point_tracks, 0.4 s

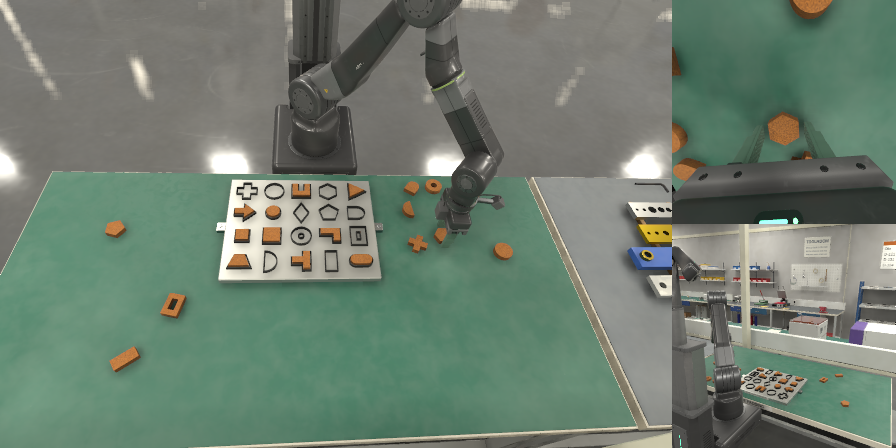R 284 24 1042, -7 59 81, 0 81 -59, 56. Base. Camera 853, 7 -59 -80
0: (457.4, 203.8, 0.946)
1: (440.7, 220.6, 1.065)
2: (445.4, 244.5, 1.020)
base: (0.000, 0.000, 0.000)

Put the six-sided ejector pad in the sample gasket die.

0: (457.8, 203.9, 0.947)
1: (441.7, 226.6, 1.054)
2: (444.1, 238.0, 1.033)
